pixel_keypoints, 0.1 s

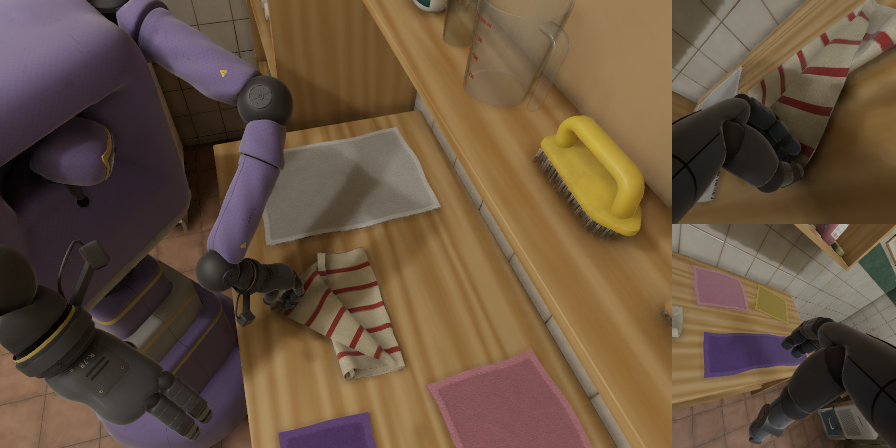R -188 184 471, 0 60 80, 86 40 -31, 83, tips 17 -11 104, 26 92 107, 7 92 107. L -101 155 895, 2 60 80, -86 41 -29, 7, tips 16 -20 106, 26 -43 107, 7 -43 107. Camera 821, 0 -61 -80

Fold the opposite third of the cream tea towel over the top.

R279693500 L443567503446616505455609502t503474492i500512492m500506496
